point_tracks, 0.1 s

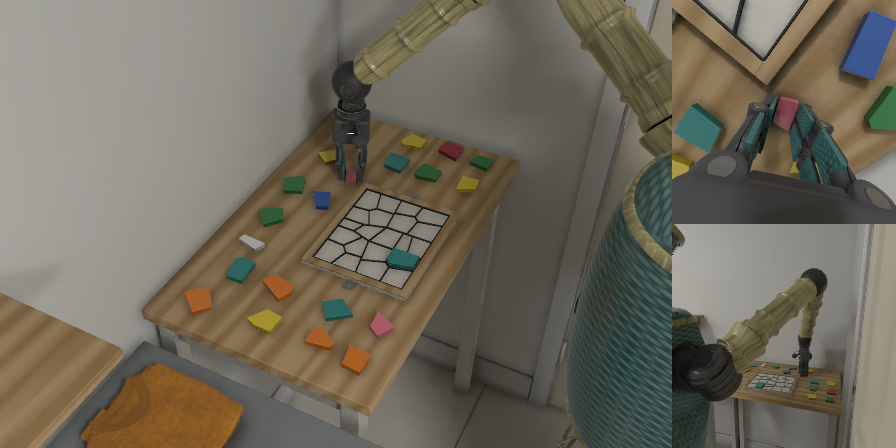R 35 -129 1883, 1 75 66, -100 -4 6, 29. Base. Camera 1173, -1 -75 -66
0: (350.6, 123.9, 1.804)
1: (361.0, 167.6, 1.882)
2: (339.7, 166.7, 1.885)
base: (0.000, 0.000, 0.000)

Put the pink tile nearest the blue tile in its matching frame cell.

0: (350.6, 123.9, 1.804)
1: (359.3, 167.5, 1.882)
2: (341.3, 166.8, 1.885)
